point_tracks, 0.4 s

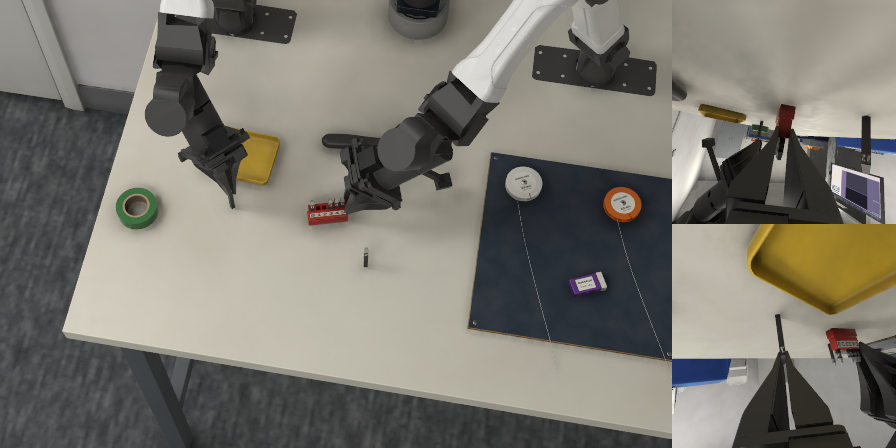R -160 -52 1668, 43 82 37, 80 -54 27, 5. L 23 -29 1678, -77 37 51, 13 89 -44, 14. Camera 2323, 0 -45 -89
0: (189.4, 118.7, 1.624)
1: (220.9, 192.3, 1.665)
2: (234.6, 183.5, 1.672)
10: (415.4, 171.6, 1.616)
11: (352.0, 213.4, 1.670)
12: (348.8, 193.4, 1.685)

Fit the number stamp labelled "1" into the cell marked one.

0: (189.8, 117.3, 1.621)
1: (222.7, 190.0, 1.663)
2: (234.7, 182.1, 1.669)
10: (415.5, 171.6, 1.616)
11: (351.9, 212.7, 1.671)
12: (348.9, 194.0, 1.685)
